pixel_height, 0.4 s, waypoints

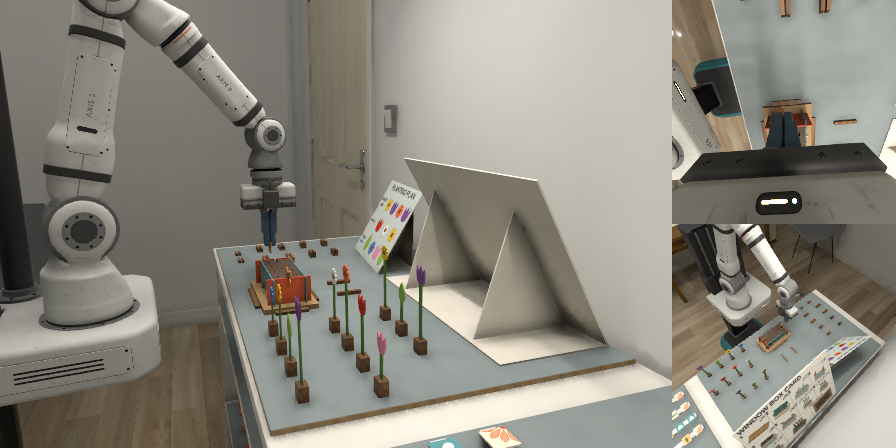R -147 256 1040, 0 100 1, 95 0 30, 1. Camera 359, 0 21 98, 100 1 0

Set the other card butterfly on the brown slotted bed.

R274242102499500500499
